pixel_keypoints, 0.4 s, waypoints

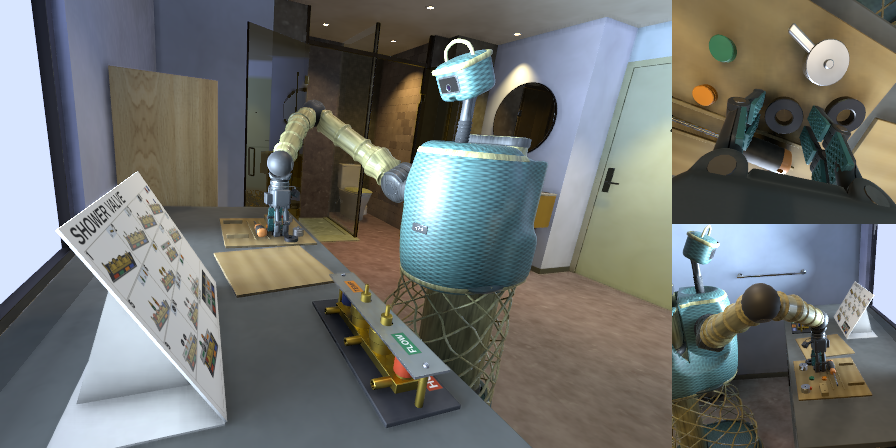R -206 18 1182, -8 96 26, 48 27 -83, 58. Base. Camera 364, 9 -96 -25

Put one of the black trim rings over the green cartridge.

R443456500439503494444510507 B500500500
